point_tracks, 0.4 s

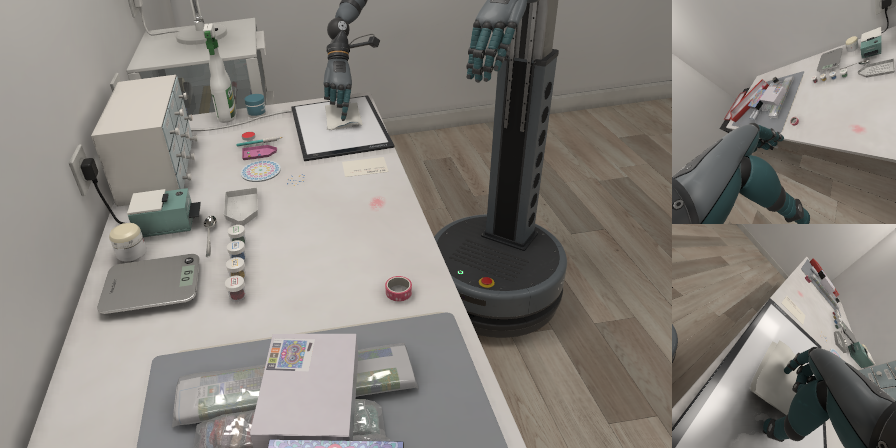R 19 -322 1654, -4 83 55, 5 55 -83, 49, tips 15 3 124, 15 91 125, 6 44 74, -10 40 66, -21 39 60. L 284 -301 1092, 9 81 58, 61 -50 61, 96, tips 15 12 123, 21 -106 124, 4 -106 125, -13 -107 122, -28 -104 102. Camera 1459, -9 -81 -58
0: (343.8, 67.3, 1.588)
1: (340.8, 104.2, 1.683)
2: (342.4, 113.8, 1.626)
3: (0.015, 0.003, 0.124)
4: (0.015, 0.091, 0.125)
5: (0.006, 0.044, 0.074)
6: (-0.010, 0.040, 0.066)
7: (-0.021, 0.039, 0.060)
10: (491.5, -5.2, 1.023)
11: (500.9, 51.4, 1.128)
12: (472.7, 72.2, 1.057)
13: (0.015, 0.012, 0.123)
14: (0.021, -0.106, 0.124)
15: (0.004, -0.106, 0.125)
16: (-0.013, -0.107, 0.122)
17: (-0.028, -0.104, 0.102)

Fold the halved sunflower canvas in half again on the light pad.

0: (344.1, 68.4, 1.586)
1: (340.7, 104.4, 1.684)
2: (342.3, 114.7, 1.628)
5: (0.006, 0.044, 0.075)
6: (-0.010, 0.041, 0.066)
7: (-0.021, 0.038, 0.060)
10: (491.6, -5.3, 1.023)
11: (501.1, 51.4, 1.128)
12: (472.8, 72.1, 1.057)
